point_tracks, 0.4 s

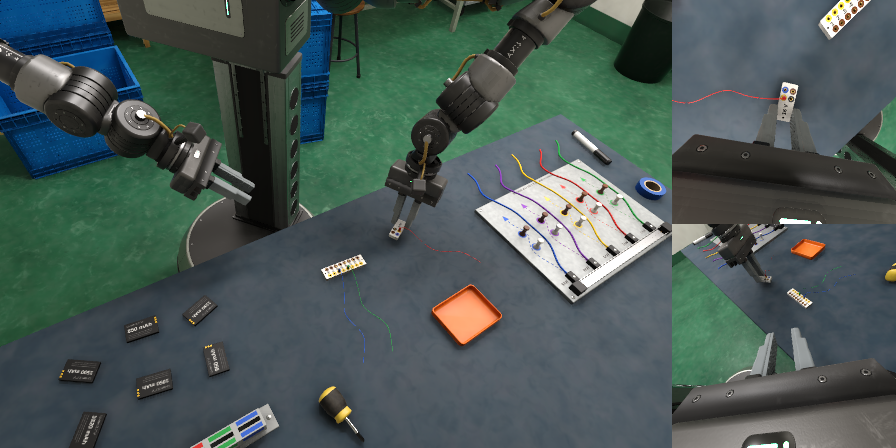R -167 -59 788, 77 45 45, -7 76 -64, 22. L 142 -8 921, -20 78 59, -87 -42 26, 19. Camera 1502, 8 -64 -76
0: (182.8, 156.9, 0.734)
1: (246.1, 182.9, 0.801)
2: (241.4, 199.2, 0.774)
10: (418.9, 171.4, 0.851)
11: (393.0, 215.6, 0.927)
12: (409.5, 223.2, 0.916)

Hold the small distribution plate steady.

0: (184.0, 157.9, 0.736)
1: (246.6, 185.2, 0.801)
2: (242.9, 198.5, 0.779)
10: (396.9, 172.9, 0.823)
11: (372.8, 216.6, 0.902)
12: (379.6, 222.5, 0.893)
